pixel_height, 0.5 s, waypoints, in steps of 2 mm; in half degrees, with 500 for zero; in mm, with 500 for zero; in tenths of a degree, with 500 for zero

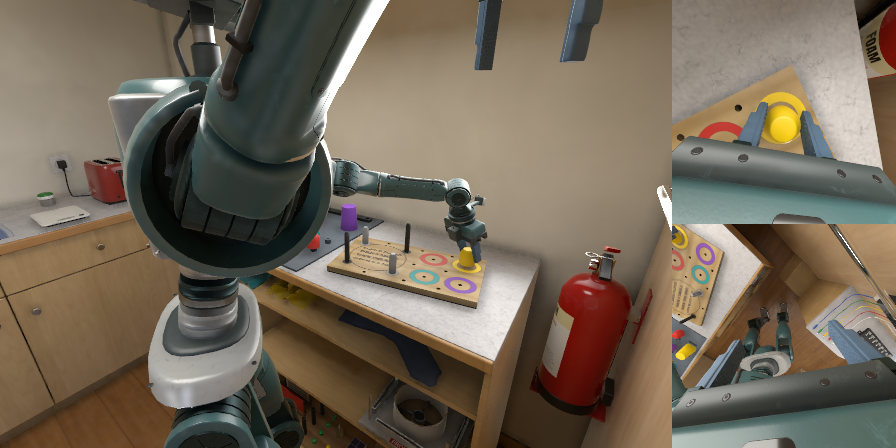R 201 -34 398, 0 100 0, 29 0 -96, 110. L 381 444 858, 34 93 14, 39 0 -92, 42. Base. Camera 1341, -1 37 93, 100 2 0

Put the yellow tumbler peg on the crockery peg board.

R522054687 L468257443500480500491
